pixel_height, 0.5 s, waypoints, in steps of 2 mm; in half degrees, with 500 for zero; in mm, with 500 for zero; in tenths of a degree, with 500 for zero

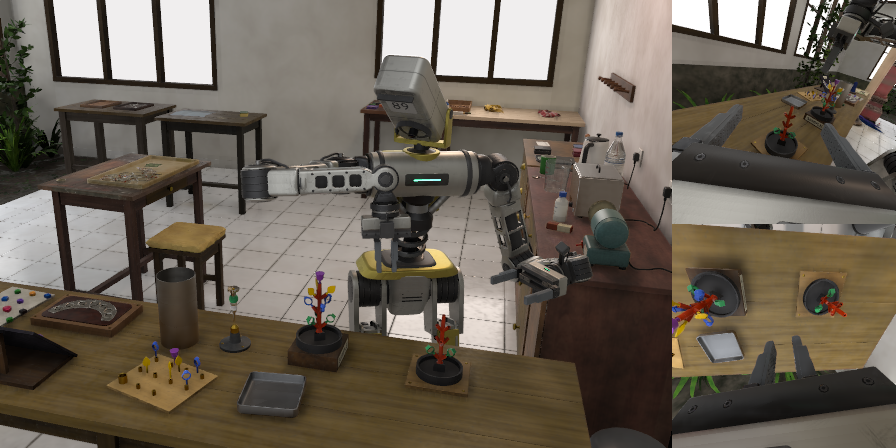R 131 577 1363, 5 99 -16, 100 -5 2, 24. L 433 632 1372, -90 9 -43, -43 0 90, 110. Base. Camera 1649, 1 33 94, 100 -2 0

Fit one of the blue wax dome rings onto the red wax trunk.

R303263540491463496500 L511288508 B500500500
